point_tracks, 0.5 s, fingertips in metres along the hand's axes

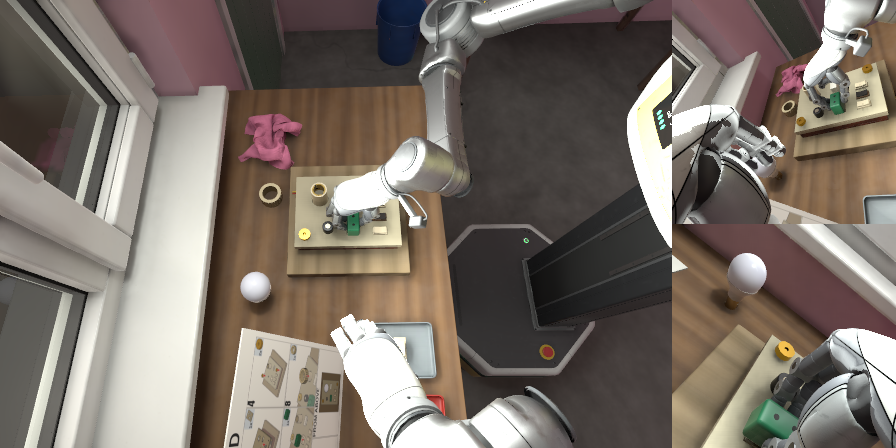R 37 -6 838, 3 37 93, -100 2 2, 20, tips 16 33 134, 26 69 136, 6 69 136, -11 44 62. L 61 197 550, 3 37 93, 50 80 -33, 104, tips 9 10 133, 25 -112 135, 6 -113 135, -11 -113 131. Base. Camera 871, -3 -37 -93
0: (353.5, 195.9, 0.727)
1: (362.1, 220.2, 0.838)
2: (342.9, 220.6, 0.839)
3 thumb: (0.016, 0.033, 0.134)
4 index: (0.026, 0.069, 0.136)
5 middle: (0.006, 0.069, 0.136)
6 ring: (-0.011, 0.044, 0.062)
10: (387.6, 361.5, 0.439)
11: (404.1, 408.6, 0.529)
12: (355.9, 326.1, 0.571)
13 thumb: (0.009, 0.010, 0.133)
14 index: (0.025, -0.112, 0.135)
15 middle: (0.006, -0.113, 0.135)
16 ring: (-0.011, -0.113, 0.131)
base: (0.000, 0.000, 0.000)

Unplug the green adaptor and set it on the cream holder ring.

0: (354.2, 187.2, 0.693)
1: (359.4, 213.8, 0.805)
2: (346.6, 214.1, 0.805)
3 thumb: (0.018, 0.059, 0.125)
4 index: (0.024, 0.055, 0.131)
5 middle: (0.006, 0.056, 0.130)
6 ring: (-0.011, 0.047, 0.060)
10: (388.6, 361.5, 0.438)
11: (404.9, 408.6, 0.529)
12: (356.6, 326.1, 0.570)
